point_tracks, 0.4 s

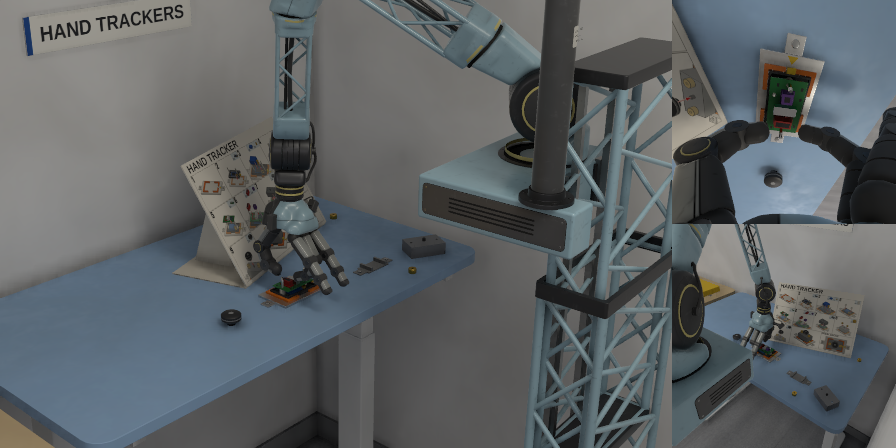R -104 112 2104, -4 95 31, 82 21 -54, 35, tips 0 -30 158, 30 124 157, 0 28 160, -30 124 157. Base. Camera 1791, 0 -93 -38
0: (287.7, 222.0, 2.067)
1: (276.4, 272.2, 2.118)
2: (296.6, 278.3, 2.089)
3: (0.000, -0.030, 0.158)
4: (0.030, 0.124, 0.157)
5: (0.000, 0.028, 0.160)
6: (-0.030, 0.124, 0.157)
base: (0.000, 0.000, 0.000)

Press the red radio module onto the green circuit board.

0: (287.9, 216.3, 2.062)
1: (276.7, 266.8, 2.114)
2: (296.9, 272.8, 2.084)
